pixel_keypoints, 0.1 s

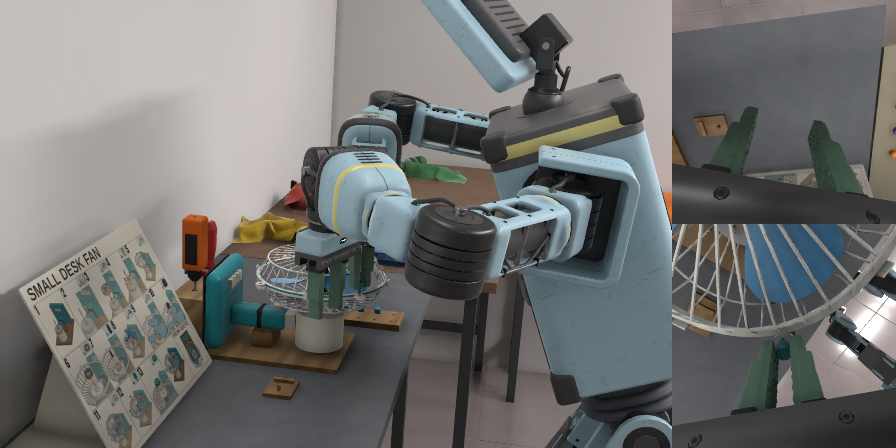R 42 100 1753, -5 96 26, 85 -10 52, 13. L -15 122 1482, -5 96 26, -52 20 -83, 46. Base. Camera 734, 5 -96 -26

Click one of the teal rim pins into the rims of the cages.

R526496501516594502528590501 L493505500 B500500500
